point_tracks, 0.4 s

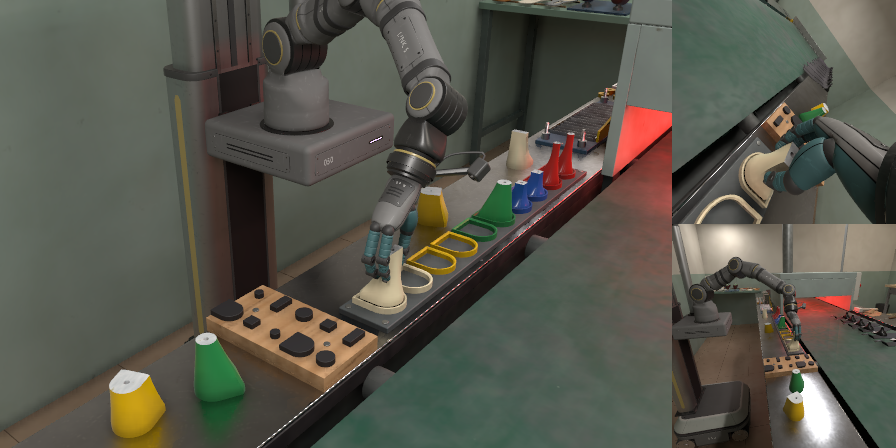R 71 55 908, -3 89 46, -62 35 -71, 29, tips 13 19 104, 20 60 105, 6 60 105. Base. Camera 1277, 0 -90 -44
0: (395.3, 181.1, 0.853)
1: (399.6, 257.8, 0.926)
2: (378.7, 272.3, 0.891)
3: (0.013, 0.019, 0.104)
4: (0.020, 0.060, 0.105)
5: (0.006, 0.060, 0.105)
base: (0.000, 0.000, 0.000)

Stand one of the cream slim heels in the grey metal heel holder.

0: (394.6, 188.7, 0.856)
1: (395.9, 266.2, 0.924)
2: (381.3, 276.7, 0.900)
3: (0.014, 0.031, 0.102)
4: (0.019, 0.054, 0.104)
5: (0.005, 0.053, 0.103)
